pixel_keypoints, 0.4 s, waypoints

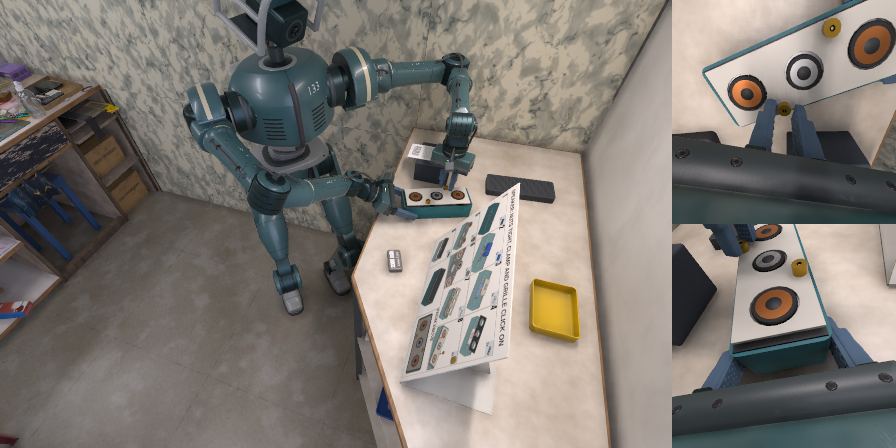R 232 -56 1131, 90 30 32, 0 74 -67, 80. L 335 -119 1103, 6 67 74, -82 -39 42, 19. Base. Camera 830, -6 -67 -74

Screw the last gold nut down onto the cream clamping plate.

R540453500571456497575487503 L616392500608435502610444499 B500500500
